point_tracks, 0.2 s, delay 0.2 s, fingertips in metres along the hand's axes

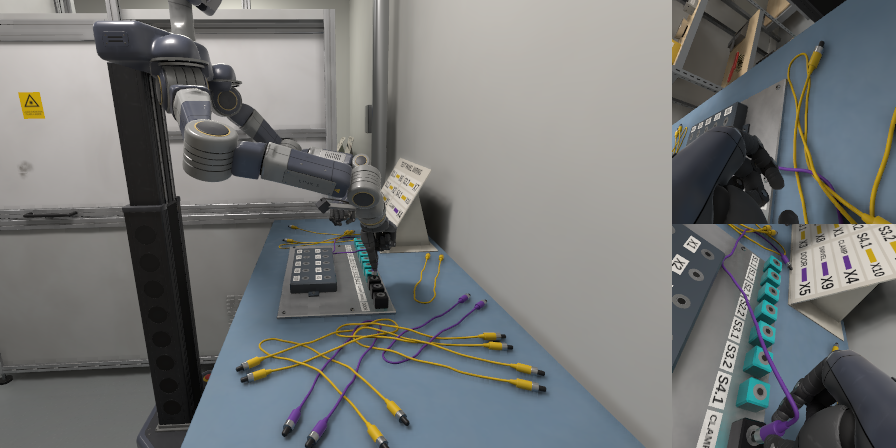R 96 94 901, 12 96 25, 26 -27 93, 2, tips 15 34 124, 17 57 126, 6 45 63, -10 43 56, -22 42 51. L 32 8 1316, 17 98 6, 79 -17 59, 10, tips 18 -29 107, 18 -65 108, 6 -44 74, -10 -40 66, -21 -39 60. Base. Camera 405, -1 -96 -26
0: (369.6, 214.0, 0.871)
1: (373.5, 263.2, 0.891)
2: (374.9, 259.9, 0.911)
3 thumb: (0.015, 0.034, 0.124)
4 index: (0.017, 0.057, 0.126)
5 middle: (0.006, 0.045, 0.063)
6 ring: (-0.010, 0.043, 0.056)
7 little: (-0.022, 0.042, 0.051)
10: (338.1, 192.0, 1.309)
11: (347.1, 224.5, 1.325)
12: (340.6, 226.0, 1.307)
13 thumb: (0.018, -0.029, 0.107)
14 index: (0.018, -0.065, 0.108)
15 middle: (0.006, -0.044, 0.074)
16 ring: (-0.010, -0.040, 0.066)
17 little: (-0.021, -0.039, 0.060)
base: (0.000, 0.000, 0.000)

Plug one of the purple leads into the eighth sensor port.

0: (369.7, 212.4, 0.869)
1: (373.5, 261.6, 0.890)
2: (374.8, 258.6, 0.909)
3 thumb: (0.018, 0.058, 0.114)
4 index: (0.021, 0.031, 0.113)
7 little: (-0.021, 0.042, 0.050)
10: (338.2, 192.0, 1.309)
11: (347.3, 224.5, 1.325)
12: (340.6, 226.0, 1.307)
14 index: (0.017, -0.064, 0.108)
15 middle: (0.006, -0.044, 0.073)
16 ring: (-0.010, -0.041, 0.065)
